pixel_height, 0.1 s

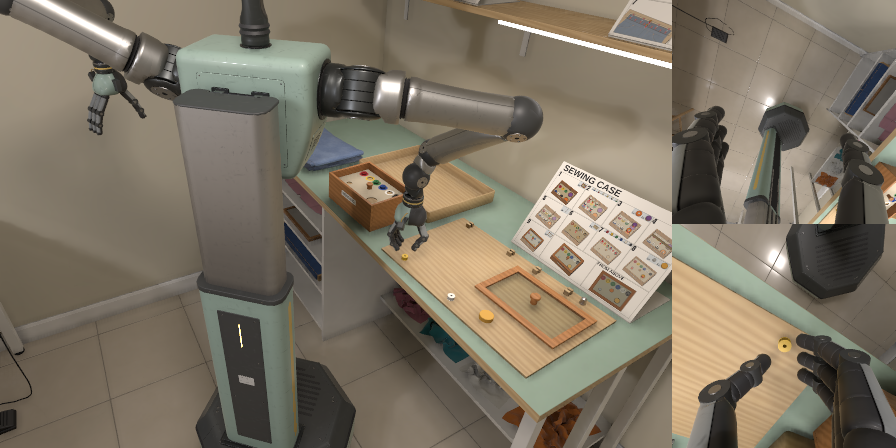R 233 850 1150, -1 100 0, -92 -1 40, 29, tips 0 -24 145, 23 22 146, 0 23 147, -23 22 146. L -640 547 1339, 0 100 1, 65 -1 76, 126, tips 0 76 145, 23 -74 147, 0 -74 147, -23 -74 147. Base. Camera 917, 1 56 83, 100 -2 0

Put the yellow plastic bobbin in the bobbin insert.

R406243067t500500500i500500500m500499500r500500500 L118119370 B500500500
